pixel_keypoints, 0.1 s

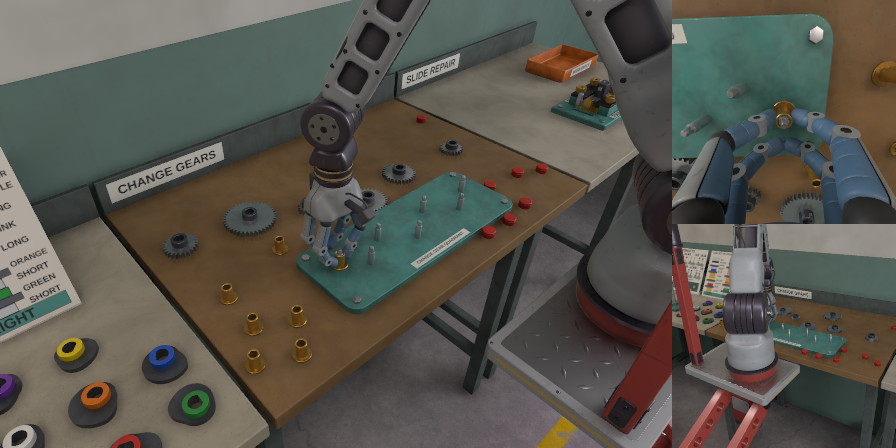R -5 45 860, 0 78 62, -76 40 -51, 13, tips 18 -14 147, 18 15 146, -18 8 144, -18 -8 144. Base. Camera 608, 0 -78 -62

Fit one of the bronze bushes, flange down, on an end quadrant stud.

R496452499500533495492541503t500501500i500500500m500500499r500500499
